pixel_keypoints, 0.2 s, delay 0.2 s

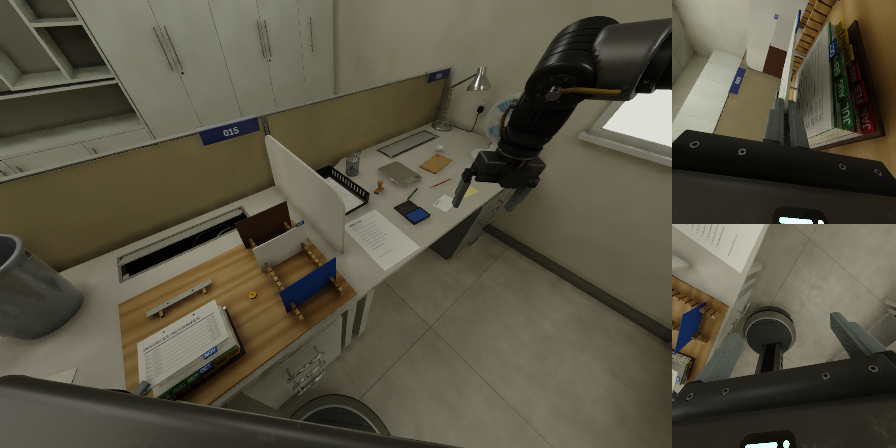R 347 -48 528, 0 69 72, 99 9 -9, 110. L -458 393 535, 35 -64 69, 8 75 66, 4. Base. Camera 776, 0 -69 -72

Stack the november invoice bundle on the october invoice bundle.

R674399500 L260842526315746517311743526 B500500500
